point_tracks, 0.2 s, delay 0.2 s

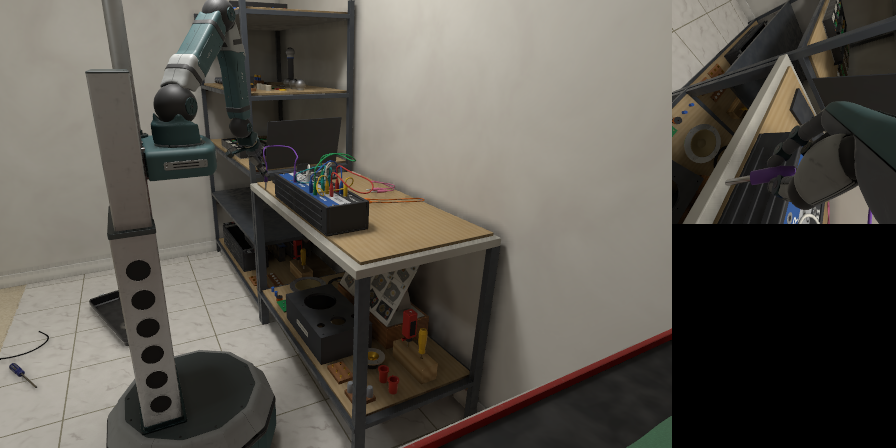R -272 -192 1714, 46 82 34, -21 -28 94, 0, tips 10 37 123, 22 56 125, 6 45 63. Base. Camera 1339, 0 -94 -35
0: (248.4, 146.4, 1.672)
1: (264.9, 174.0, 1.704)
2: (264.6, 173.2, 1.723)
3: (0.010, 0.037, 0.123)
4: (0.022, 0.056, 0.125)
5: (0.006, 0.045, 0.063)
base: (0.000, 0.000, 0.000)

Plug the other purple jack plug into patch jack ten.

0: (254.6, 123.1, 1.644)
1: (273.8, 149.7, 1.686)
2: (273.6, 148.4, 1.704)
3: (0.018, 0.058, 0.115)
4: (0.020, 0.037, 0.116)
5: (0.006, 0.045, 0.062)
